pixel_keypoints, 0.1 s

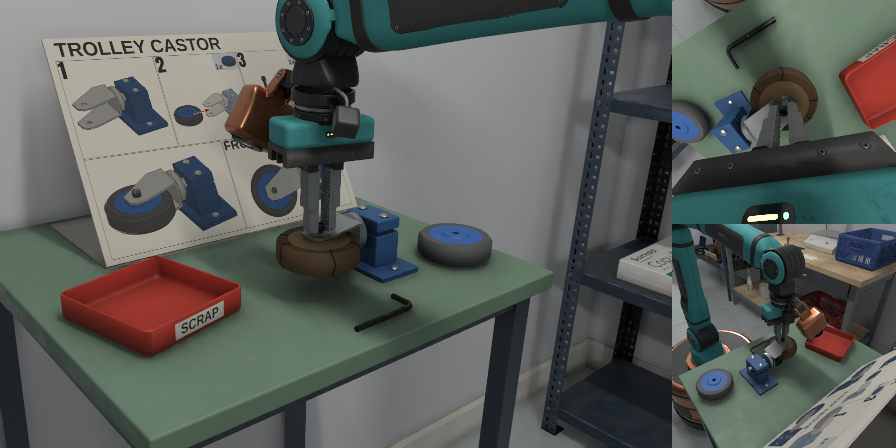R -19 -5 826, -4 94 34, -86 14 -48, 12. Camera 1216, 4 -94 -34

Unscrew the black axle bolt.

R486339499486489501481497498
